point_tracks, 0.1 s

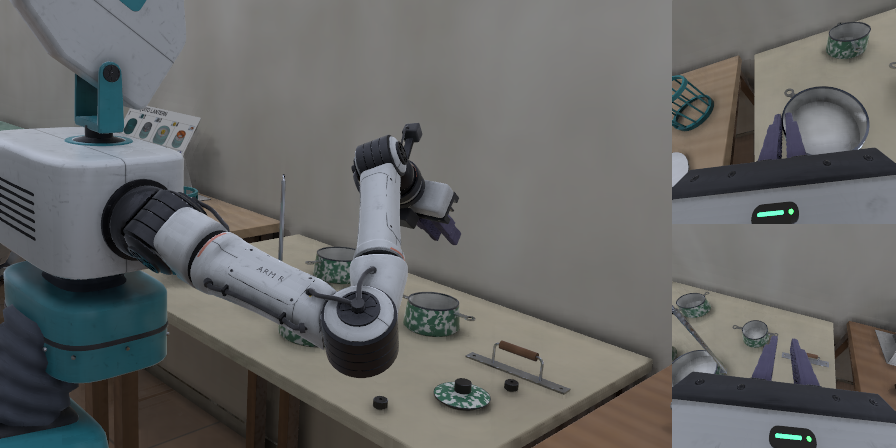R 184 17 1295, 47 41 78, 79 20 -58, 25. L -357 26 1819, 52 48 70, 63 34 -70, 7. Base. Camera 588, 6 -97 -25
0: (416.6, 201.9, 1.201)
1: (432.3, 230.1, 1.308)
2: (455.4, 235.6, 1.282)
10: (149.3, 209.0, 1.734)
11: (187.2, 236.1, 1.809)
12: (181.6, 232.0, 1.828)
base: (0.000, 0.000, 0.000)

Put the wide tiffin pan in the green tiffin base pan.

10: (149.1, 195.5, 1.726)
11: (186.6, 222.7, 1.803)
12: (182.4, 219.8, 1.818)
